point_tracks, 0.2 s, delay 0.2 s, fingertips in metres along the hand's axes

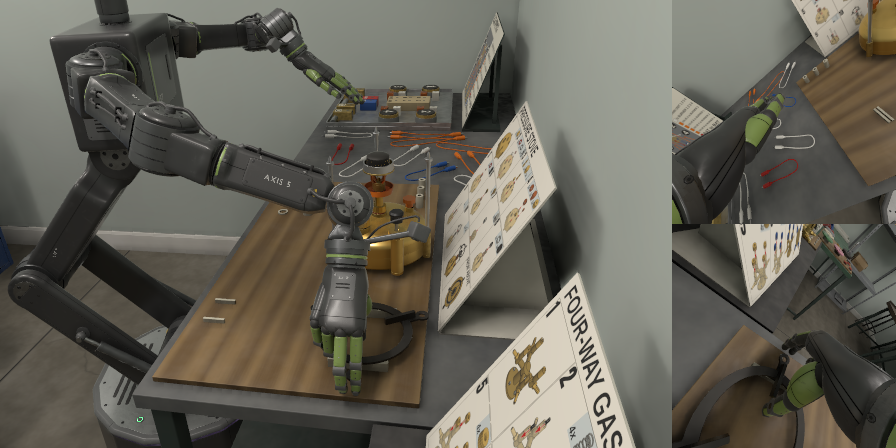R 28 196 841, 7 86 51, -19 51 -84, 91, tips 15 -7 124, 24 99 125, 6 100 125, -10 40 66, -21 39 59. L -42 -296 1466, 1 88 47, -98 -8 17, 30, tips 55 -104 74, 27 -144 97, 5 -153 102, -18 -145 97, -40 -123 85. Base. Camera 601, -5 -88 -46
0: (349.6, 292.0, 0.780)
1: (360.0, 332.1, 0.888)
2: (347.8, 386.2, 0.795)
3 thumb: (0.015, -0.007, 0.124)
4 index: (0.024, 0.099, 0.125)
5 middle: (0.006, 0.100, 0.125)
6 ring: (-0.010, 0.040, 0.066)
7 little: (-0.021, 0.039, 0.059)
10: (317.4, 58.5, 1.410)
11: (309.1, 106.1, 1.471)
12: (328.2, 106.9, 1.462)
13 thumb: (0.055, -0.104, 0.074)
14 index: (0.027, -0.144, 0.097)
15 middle: (0.005, -0.153, 0.102)
16 ring: (-0.018, -0.145, 0.097)
17 little: (-0.040, -0.123, 0.085)
base: (0.000, 0.000, 0.000)

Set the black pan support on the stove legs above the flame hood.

0: (349.7, 293.2, 0.780)
1: (359.5, 335.4, 0.884)
2: (348.4, 384.6, 0.799)
3 thumb: (0.015, -0.001, 0.124)
4 index: (0.024, 0.094, 0.125)
5 middle: (0.006, 0.095, 0.125)
7 little: (-0.021, 0.039, 0.058)
10: (317.4, 58.5, 1.410)
11: (309.1, 106.0, 1.471)
12: (328.1, 106.9, 1.462)
14 index: (0.027, -0.143, 0.097)
15 middle: (0.004, -0.152, 0.103)
